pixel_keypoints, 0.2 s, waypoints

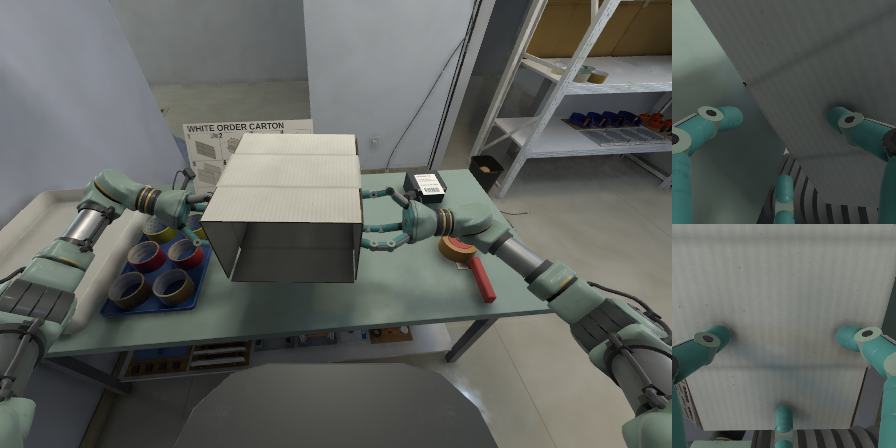R 62 -5 580, -100 -1 1, -1 96 28, 100, tips 0 -58 147, 50 29 147, -50 29 147. L -263 -4 646, 91 28 31, 42 -63 -65, 81, tips 0 49 146, 42 -24 147, -42 -24 147. Base. Head 0 46. Camera 663, 0 -69 -72

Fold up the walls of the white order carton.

R583482465527438460525525465t500500500i501500500m500500500 L333460465392460462385505473t500507501i500500500m500500500 B500500500 E501500
